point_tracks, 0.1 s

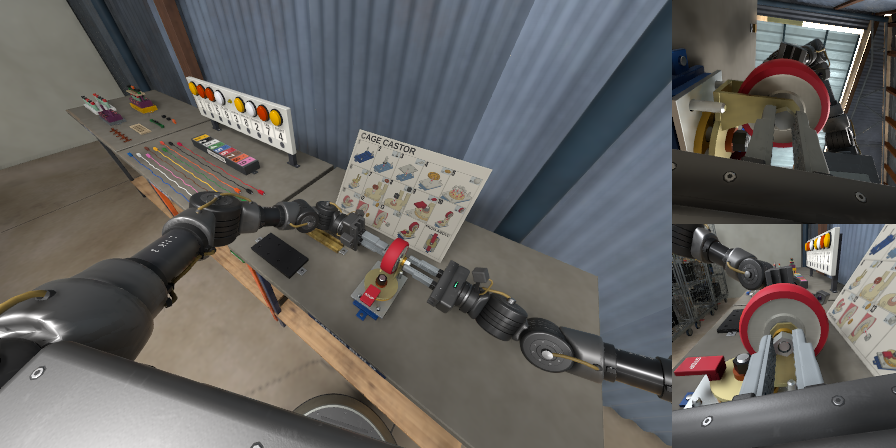R 192 104 574, -78 -45 44, 62 -67 40, 18. L 127 67 612, 78 45 -43, -7 -63 -77, 18. Base. Camera 597, 0 -70 -72
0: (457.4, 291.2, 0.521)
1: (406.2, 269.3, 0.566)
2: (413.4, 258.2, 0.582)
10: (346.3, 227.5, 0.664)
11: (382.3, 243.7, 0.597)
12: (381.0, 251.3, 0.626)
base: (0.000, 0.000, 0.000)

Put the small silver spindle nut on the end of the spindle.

0: (457.1, 291.6, 0.521)
1: (407.1, 267.2, 0.562)
2: (411.9, 260.9, 0.585)
10: (346.5, 228.0, 0.663)
11: (381.2, 247.0, 0.598)
12: (382.9, 248.7, 0.624)
